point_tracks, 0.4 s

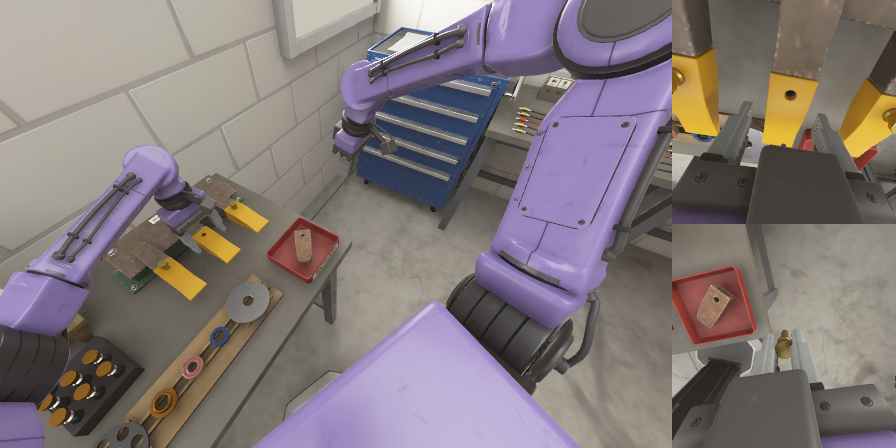R 26 -141 632, -14 53 84, 54 -67 51, 18. L -323 32 622, 11 66 74, 52 -67 52, 68. Base. Camera 1431, 0 -61 -79
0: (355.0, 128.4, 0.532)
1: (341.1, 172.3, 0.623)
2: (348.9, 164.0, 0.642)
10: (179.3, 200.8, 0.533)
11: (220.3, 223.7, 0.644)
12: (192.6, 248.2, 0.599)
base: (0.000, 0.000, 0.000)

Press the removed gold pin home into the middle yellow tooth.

0: (302.5, 137.4, 0.508)
1: (297.6, 180.1, 0.601)
2: (302.1, 175.2, 0.612)
10: (132.8, 212.2, 0.445)
11: (190.5, 237.2, 0.555)
12: (153.5, 265.8, 0.511)
